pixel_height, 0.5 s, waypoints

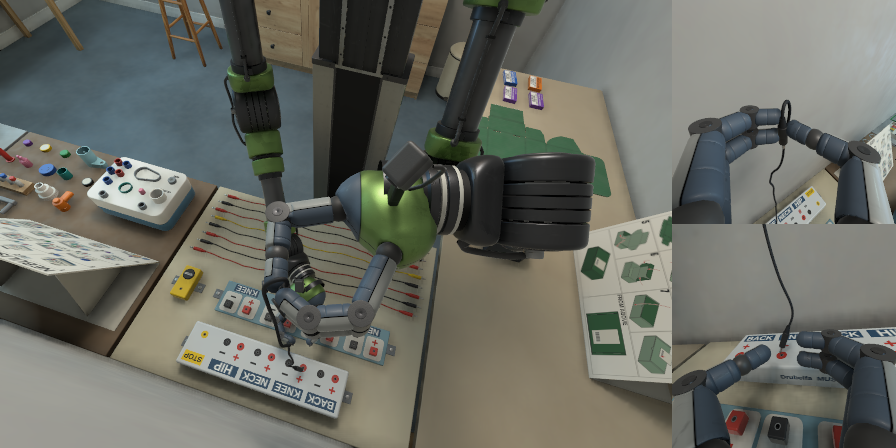R -37 724 128, -8 8 -99, -99 8 9, 25, tips 0 -22 129, 12 21 131, -12 20 131. L -34 224 71, -78 9 -62, -62 0 78, 3, tips 0 10 129, 12 -10 130, -12 -11 131. Base. Camera 810, 5 85 52, 100 -6 0

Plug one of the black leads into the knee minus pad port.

R298358077504506501499t500500500i500500500m500499500 L270299586500500500497t500493495i500506497m500507496 B500500500
